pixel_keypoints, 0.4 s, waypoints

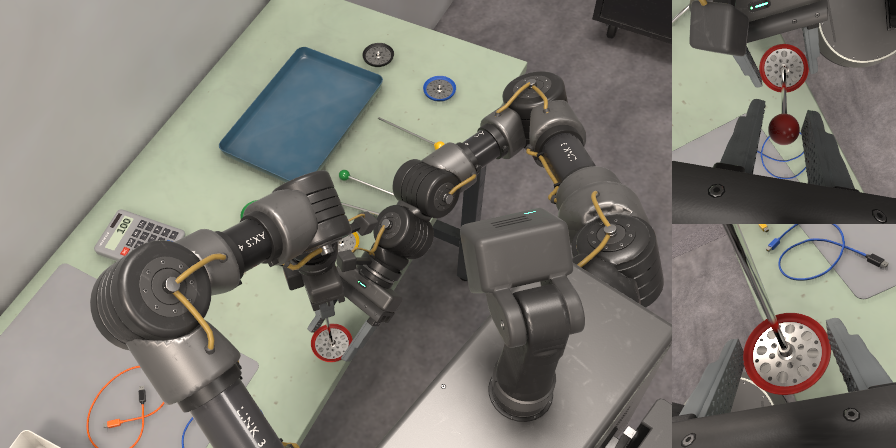R -6 185 1399, -54 83 15, -71 -55 44, 66. L -19 111 1286, 9 56 83, 31 77 -55, 31. Camera 2199, -7 -56 -83

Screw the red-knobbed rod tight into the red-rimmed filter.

R536579500512691501479649498 L478548500503617507470606494
